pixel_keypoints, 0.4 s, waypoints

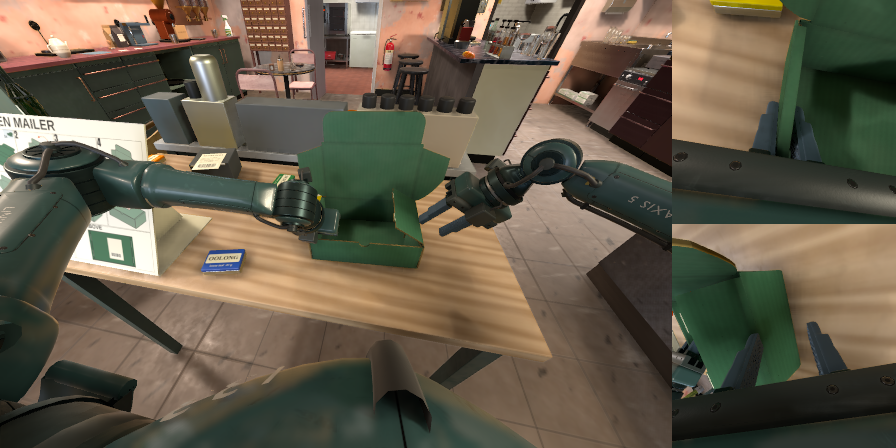R 214 1 485, -48 44 76, 85 45 27, 50. L -40 12 550, 11 20 97, 98 12 -13, 14. Base. Head 11 43. Camera 409, 0 -73 -68

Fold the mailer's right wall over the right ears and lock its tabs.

R655455517586487500611511512 L474491501490508502478505500 B500500500 E499500
